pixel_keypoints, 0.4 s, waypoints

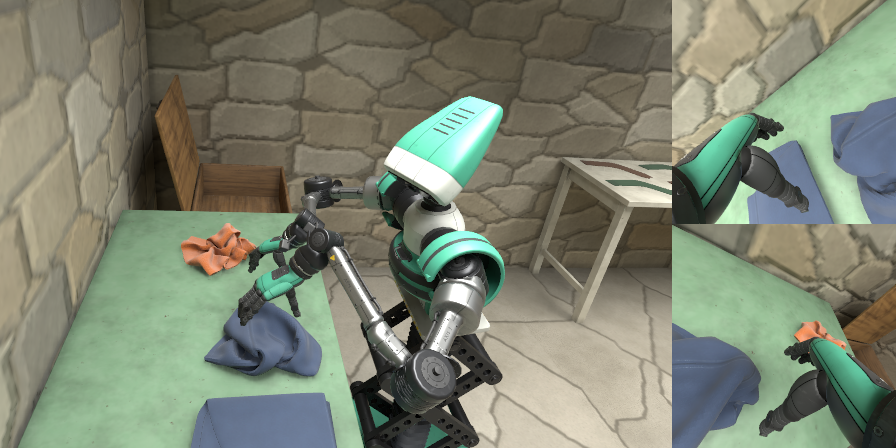R -191 144 1431, -11 88 47, -91 -28 31, 96, tips 15 -12 123, 21 106 124, 4 106 125, -13 107 122, -28 104 102. L -145 198 1115, -11 88 47, 98 1 21, 96, tips 15 12 123, 21 -106 124, 4 -106 125, -13 -107 122, -28 -104 102. Base. Camera 1750, 11 -88 -47

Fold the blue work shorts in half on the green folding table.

R435537500449602495418578505 L437564500 B500500500
